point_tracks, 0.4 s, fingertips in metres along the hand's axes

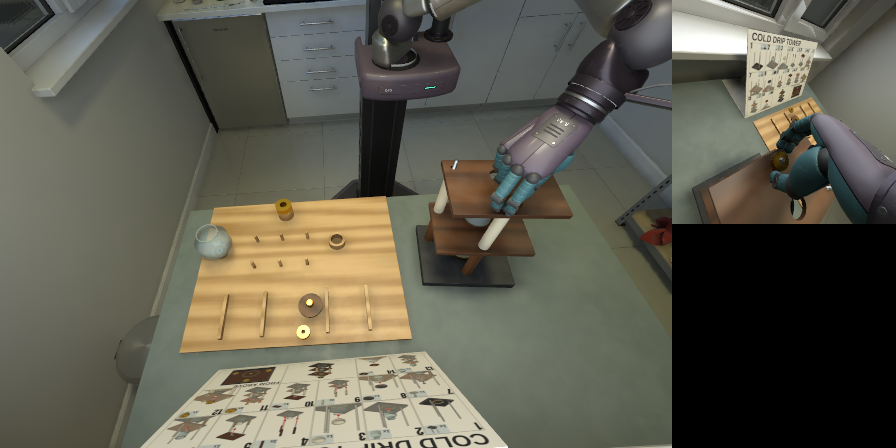R 287 -38 477, 7 57 82, -84 47 -26, 32, tips 14 23 124, 24 69 125, 6 71 125, -10 41 60, -22 40 54. Base. Camera 662, -5 -58 -82
0: (556.3, 138.0, 0.379)
1: (527.2, 191.5, 0.484)
2: (504.4, 206.3, 0.471)
3 thumb: (0.014, 0.023, 0.124)
4 index: (0.024, 0.069, 0.125)
5 middle: (0.006, 0.071, 0.125)
6 ring: (-0.010, 0.041, 0.060)
7 little: (-0.022, 0.040, 0.054)
base: (0.000, 0.000, 0.000)

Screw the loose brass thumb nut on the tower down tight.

0: (557.6, 137.5, 0.379)
1: (511.8, 185.9, 0.492)
2: (520.4, 211.5, 0.463)
3 thumb: (0.015, 0.023, 0.124)
4 index: (0.024, 0.070, 0.125)
5 middle: (0.007, 0.071, 0.125)
6 ring: (-0.010, 0.041, 0.065)
7 little: (-0.022, 0.040, 0.058)
